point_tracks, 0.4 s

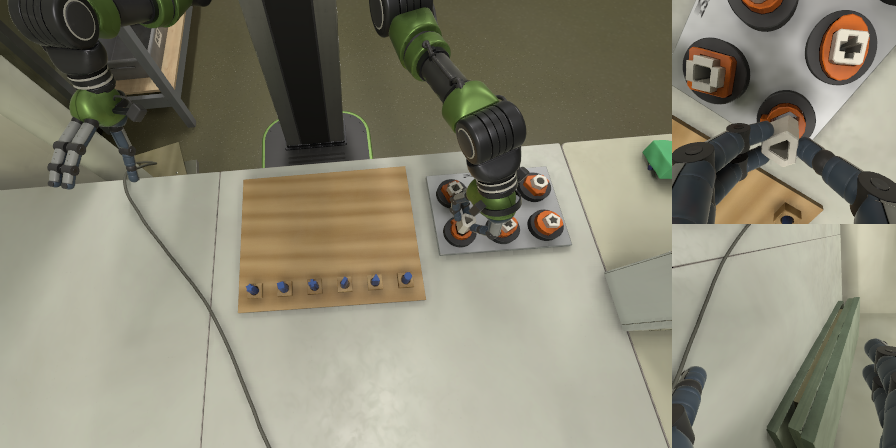R -407 -83 577, -12 97 20, -15 18 -97, 126, tips 0 -75 146, 12 74 147, -12 74 147. L 275 -7 684, 3 32 95, 55 78 -29, 18, tips 0 17 144, 12 -17 147, -12 -18 147. Base. Camera 742, -6 -35 -93
0: (99.6, 103.3, 0.553)
1: (132.1, 173.6, 0.648)
2: (61.2, 177.5, 0.506)
3: (0.000, -0.075, 0.146)
4: (0.012, 0.074, 0.147)
5: (-0.012, 0.074, 0.147)
10: (492.4, 196.3, 0.570)
11: (474.5, 226.8, 0.678)
12: (462.3, 212.6, 0.689)
13: (0.000, 0.017, 0.144)
14: (0.012, -0.017, 0.147)
15: (-0.012, -0.018, 0.147)
base: (0.000, 0.000, 0.000)

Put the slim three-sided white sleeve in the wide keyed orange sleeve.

0: (99.4, 103.3, 0.553)
1: (132.0, 173.6, 0.648)
2: (61.1, 177.5, 0.506)
10: (493.7, 199.2, 0.572)
11: (472.1, 225.0, 0.684)
12: (464.8, 216.4, 0.689)
13: (0.000, 0.006, 0.141)
14: (0.012, -0.008, 0.143)
15: (-0.012, -0.009, 0.143)
